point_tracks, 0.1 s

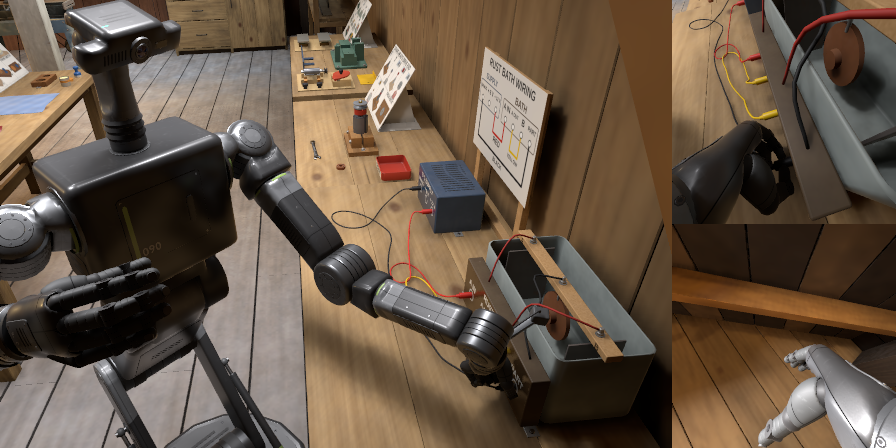R -194 51 514, 85 -38 36, 42 6 -91, 96, tips 15 -12 123, 21 106 124, 4 106 125, -13 107 122, -28 104 102. L 322 315 955, 45 85 26, 14 22 -96, 1, tips 16 -35 106, 19 -57 108, 6 -45 63, -10 -43 56, -22 -42 51. Base. Camera 840, -3 -84 -55
0: (15.2, 326.6, 0.471)
1: (139.4, 265.1, 0.567)
2: (147.7, 282.8, 0.462)
3: (0.015, -0.012, 0.123)
4: (0.021, 0.106, 0.124)
5: (0.004, 0.106, 0.125)
6: (-0.013, 0.107, 0.122)
7: (-0.028, 0.104, 0.102)
10: (482.2, 340.2, 0.923)
11: (509.1, 393.7, 0.944)
12: (503.7, 387.6, 0.965)
13: (0.016, -0.035, 0.106)
14: (0.019, -0.057, 0.108)
15: (0.006, -0.045, 0.063)
16: (-0.010, -0.043, 0.056)
17: (-0.022, -0.042, 0.051)
base: (0.000, 0.000, 0.000)

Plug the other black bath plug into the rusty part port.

0: (15.9, 326.6, 0.471)
1: (140.0, 265.2, 0.567)
2: (148.6, 282.9, 0.462)
10: (482.6, 339.6, 0.924)
11: (509.9, 392.9, 0.945)
12: (505.0, 387.2, 0.965)
13: (0.020, -0.052, 0.096)
14: (0.023, -0.039, 0.096)
16: (-0.010, -0.043, 0.055)
17: (-0.021, -0.042, 0.051)
